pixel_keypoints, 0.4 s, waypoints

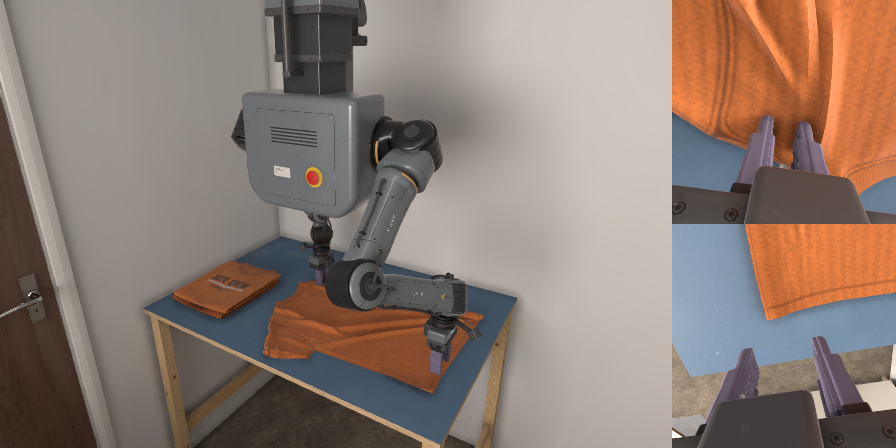R 279 370 1207, 2 93 37, 54 -32 78, 51. L -55 230 1814, 1 93 37, -68 28 -68, 20. Base. Camera 892, -1 -93 -37

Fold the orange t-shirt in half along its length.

R606648500598715500607694500 L486544503483587503490582503 B494500500
